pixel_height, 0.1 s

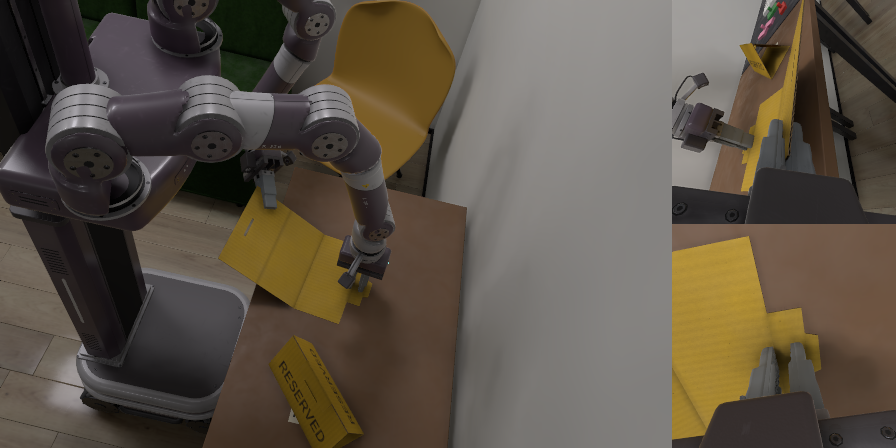R 182 1070 647, 1 100 0, 96 -1 -29, 14. L -17 1010 790, 21 26 -94, -46 88 14, 5. Base. Camera 1083, 10 80 59, 99 -13 0

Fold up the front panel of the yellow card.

R354282010500500501501 L275200094505500518496
